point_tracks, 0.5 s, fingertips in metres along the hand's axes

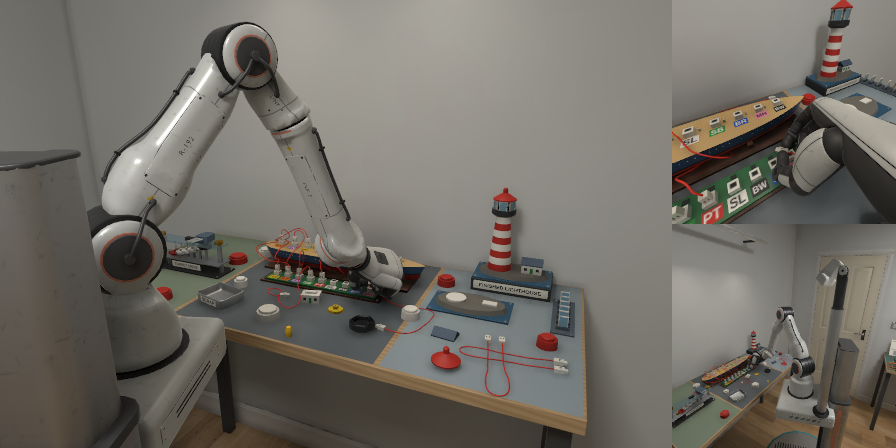R 86 162 1230, -16 61 78, 95 -12 29, 0, tips 25 52 154, 26 81 157, 9 62 95, -14 59 84, -30 58 76. Base. Camera 534, -2 -96 -29
0: (378.5, 259.9, 1.137)
1: (364.2, 285.3, 1.228)
2: (371.2, 284.1, 1.233)
3 thumb: (0.025, 0.052, 0.154)
4 index: (0.026, 0.081, 0.157)
5 middle: (0.009, 0.062, 0.095)
6 ring: (-0.014, 0.059, 0.084)
7 little: (-0.030, 0.058, 0.076)
base: (0.000, 0.000, 0.000)

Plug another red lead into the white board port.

0: (379.6, 266.2, 1.133)
1: (364.0, 287.8, 1.229)
2: (371.1, 286.6, 1.235)
3 thumb: (0.025, 0.056, 0.153)
4 index: (0.027, 0.077, 0.155)
5 middle: (0.009, 0.063, 0.091)
6 ring: (-0.015, 0.060, 0.081)
7 little: (-0.030, 0.059, 0.074)
